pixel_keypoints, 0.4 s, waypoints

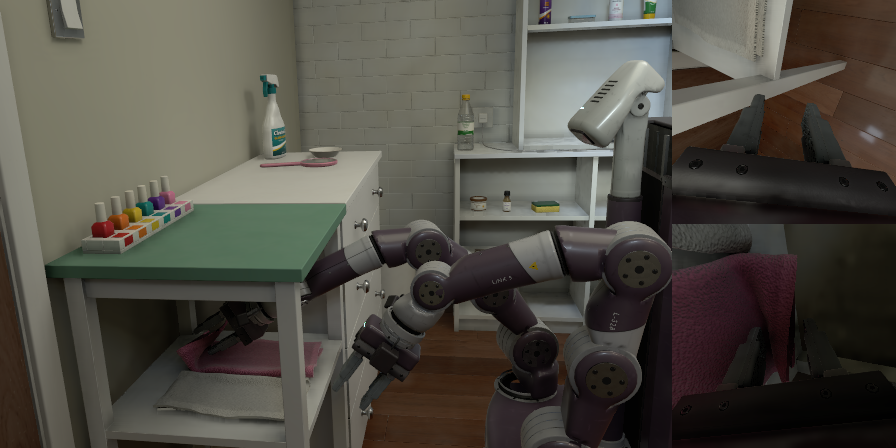R -268 240 1281, -83 49 26, -53 -84 -13, 42. L 27 268 980, -53 79 31, 83 56 1, 42. Base. Camera 1086, -4 -97 -25

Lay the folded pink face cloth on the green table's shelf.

R430621492391677493376641492 L558666500 B500500500
